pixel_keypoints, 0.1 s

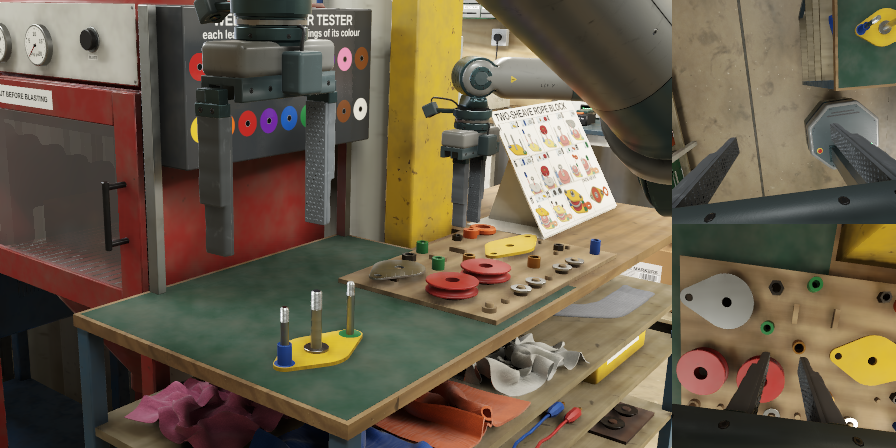R 242 -11 1536, -2 97 24, 65 -17 74, 40. L -59 1 763, -1 97 25, 58 -19 79, 128. Base. Camera 474, 2 -97 -25

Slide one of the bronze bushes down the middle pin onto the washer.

R638419520626515521643507520 L435304500 B500500500
